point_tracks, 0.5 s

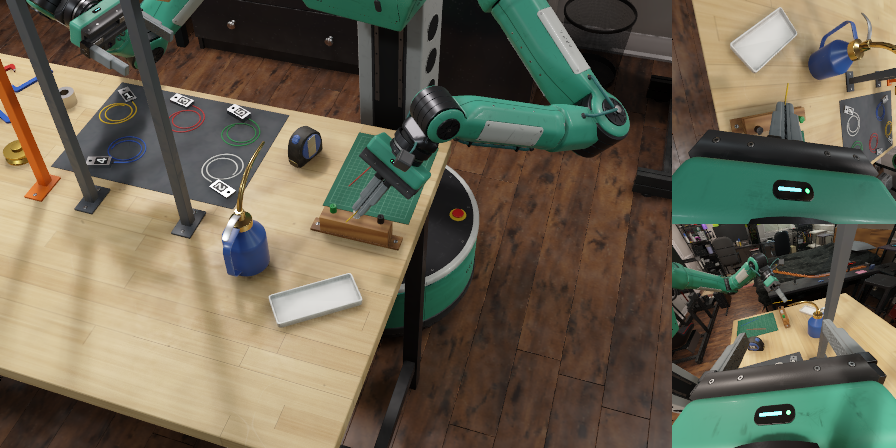R -335 -304 1405, 84 52 -17, -51 62 -60, 110. L 45 -30 1380, -57 70 43, -74 -67 12, 1. Camera 1096, -5 -68 -74
0: (90.0, 16.6, 1.425)
1: (167.2, 31.8, 1.444)
2: (119.0, 68.1, 1.366)
10: (403.3, 153.8, 1.328)
11: (356.5, 201.3, 1.381)
12: (365.6, 209.4, 1.378)

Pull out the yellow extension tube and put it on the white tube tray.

0: (89.9, 16.6, 1.426)
1: (167.0, 31.7, 1.445)
2: (118.9, 68.0, 1.366)
10: (366.6, 188.9, 1.274)
11: (323.7, 236.5, 1.336)
12: (330.4, 245.3, 1.327)
